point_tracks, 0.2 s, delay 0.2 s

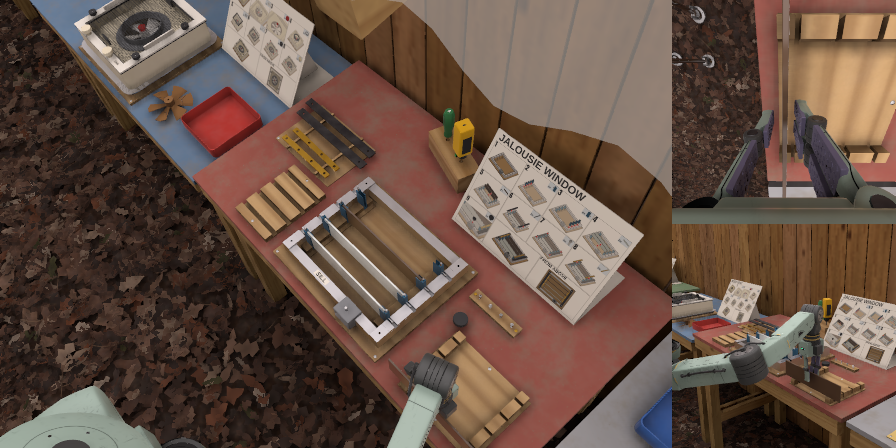R 221 417 1417, 12 52 84, 77 -59 25, 24. Base. Camera 1520, -12 -52 -85
0: (434.7, 394.0, 1.316)
1: (426.9, 416.5, 1.411)
2: (441.3, 403.3, 1.423)
base: (0.000, 0.000, 0.000)

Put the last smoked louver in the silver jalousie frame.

0: (434.6, 394.1, 1.315)
1: (430.8, 412.9, 1.414)
2: (437.4, 406.8, 1.419)
